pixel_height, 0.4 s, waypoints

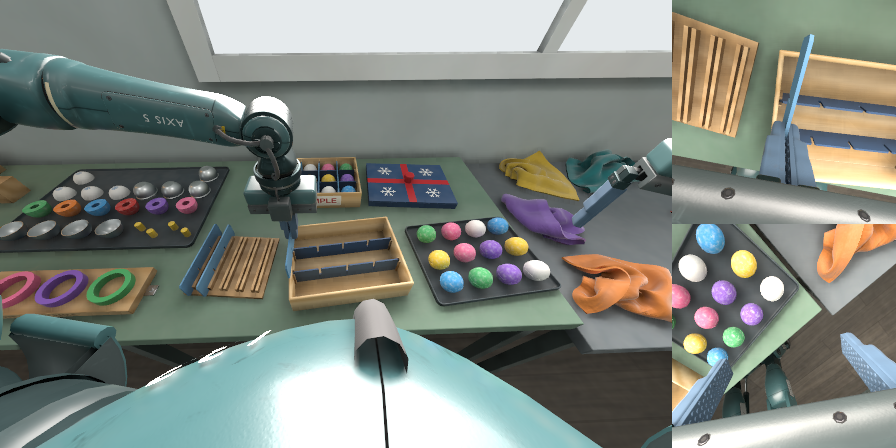R 428 247 207, 0 100 -1, 88 0 -47, 110. L -89 342 288, -1 100 0, 100 1 4, 2. Base. Head 8 48. Camera 460, 0 74 67, 100 0 0

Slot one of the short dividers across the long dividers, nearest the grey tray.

R633231213500500500500 L373230116500488499498 B500500500
